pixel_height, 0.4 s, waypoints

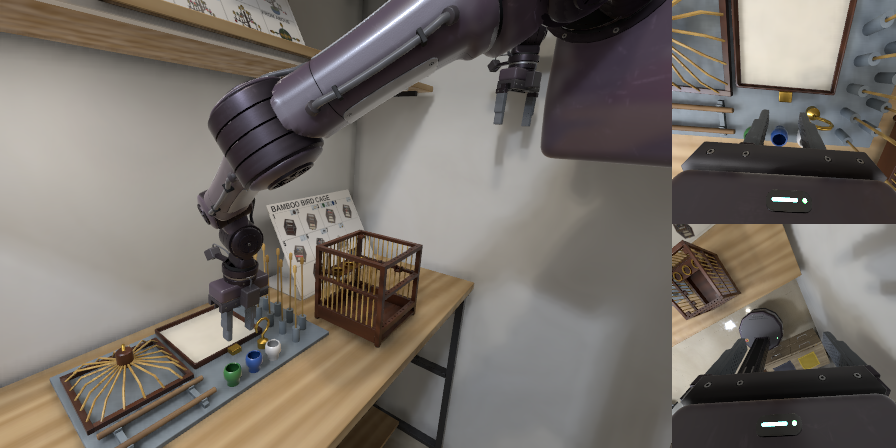R 461 -41 907, 0 100 0, 86 0 51, 110. L -190 408 612, -8 99 6, 63 1 77, 42. Base. Camera 487, 1 27 96, 100 -4 0

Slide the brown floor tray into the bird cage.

R512120528 L234346025501499499500 B500500500
